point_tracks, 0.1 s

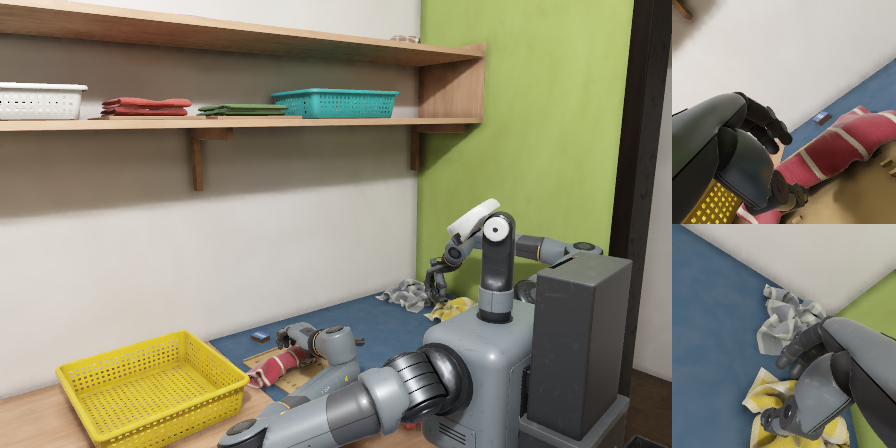R 337 239 1620, 2 98 22, -31 -20 93, 46, tips 17 15 124, 26 78 125, 6 79 125, -15 79 121. L -105 339 1276, -35 72 60, 53 68 -50, 47, tips 17 -15 124, 26 -78 125, 6 -78 124, -15 -78 121. Base. Camera 663, -2 -98 -20
0: (436.0, 260.0, 1.594)
1: (440.1, 297.5, 1.590)
2: (430.2, 290.8, 1.651)
3: (0.017, 0.015, 0.124)
4: (0.026, 0.078, 0.125)
5: (0.006, 0.079, 0.125)
6: (-0.015, 0.079, 0.121)
10: (310.1, 324.1, 1.204)
11: (301.8, 361.3, 1.259)
12: (289.5, 340.8, 1.293)
13: (0.017, -0.015, 0.124)
14: (0.026, -0.078, 0.125)
15: (0.006, -0.078, 0.124)
16: (-0.015, -0.078, 0.121)
base: (0.000, 0.000, 0.000)

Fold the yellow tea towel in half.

0: (436.2, 263.1, 1.604)
1: (441.4, 300.3, 1.600)
2: (429.1, 294.0, 1.659)
5: (0.006, 0.078, 0.125)
10: (310.0, 324.0, 1.204)
11: (301.8, 361.3, 1.259)
12: (289.4, 340.7, 1.293)
14: (0.027, -0.078, 0.125)
